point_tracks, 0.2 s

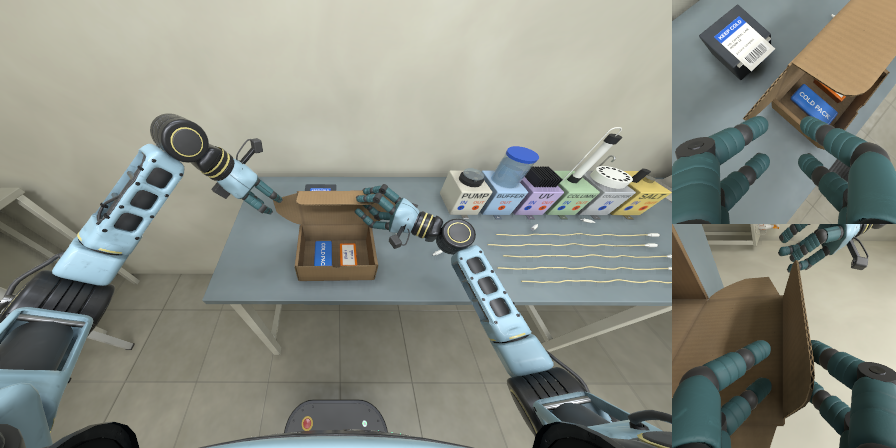R 71 -54 567, -86 -38 33, 0 -66 -75, 27, tips 19 -19 130, 19 24 131, -19 21 130, -19 -19 131. L -167 -58 552, 40 38 83, 66 51 -55, 26, tips 19 21 131, 19 -21 131, -19 -21 131, -19 21 131. Base. Head 0 48. Camera 617, 0 -67 -74
0: (409.1, 219.2, 0.527)
1: (362.1, 208.1, 0.585)
2: (363.8, 194.5, 0.549)
3: (0.019, -0.019, 0.130)
4: (0.019, 0.024, 0.131)
5: (-0.019, 0.021, 0.130)
6: (-0.019, -0.019, 0.131)
10: (228.1, 171.6, 0.452)
11: (271.9, 203.5, 0.539)
12: (262.7, 195.2, 0.564)
13: (0.019, 0.021, 0.131)
14: (0.019, -0.021, 0.131)
15: (-0.019, -0.021, 0.131)
16: (-0.019, 0.021, 0.131)
base: (0.000, 0.000, 0.000)
head: (0.000, 0.837)

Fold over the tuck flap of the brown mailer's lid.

0: (417.6, 212.0, 0.507)
1: (367.7, 206.9, 0.570)
2: (369.4, 189.9, 0.542)
3: (0.019, -0.020, 0.131)
4: (0.019, 0.025, 0.130)
5: (-0.019, 0.020, 0.131)
6: (-0.019, -0.020, 0.131)
10: (225.4, 166.7, 0.457)
11: (270.1, 199.8, 0.540)
12: (262.6, 190.7, 0.568)
head: (-0.002, 0.836)
